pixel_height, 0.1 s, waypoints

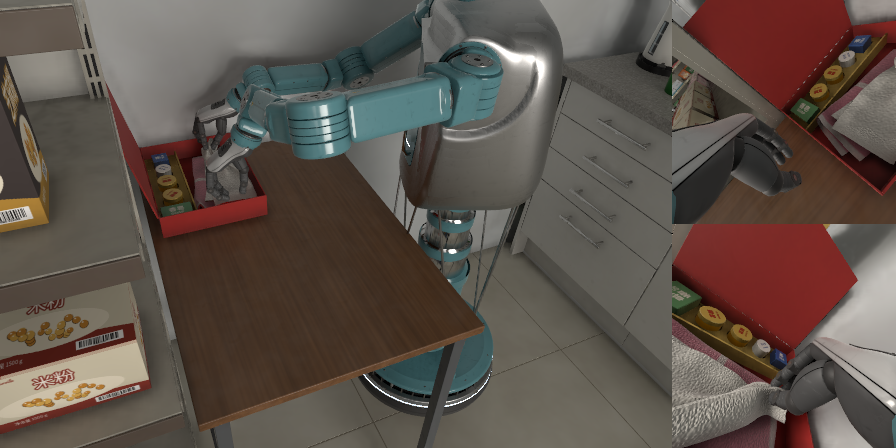R -316 743 1232, -21 98 -1, -97 -21 -8, 4, tips 15 34 125, 22 52 126, 4 54 126. L -202 695 956, 17 99 5, 95 -17 25, 22, tips 15 -28 125, 21 -66 126, 4 -66 126. Base. Camera 827, 3 63 77, 100 -4 0

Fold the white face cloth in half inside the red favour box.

R200139106500500499496t502523492i498485494m501493496 L233190132500500501501t500500499m500499500 B500500500
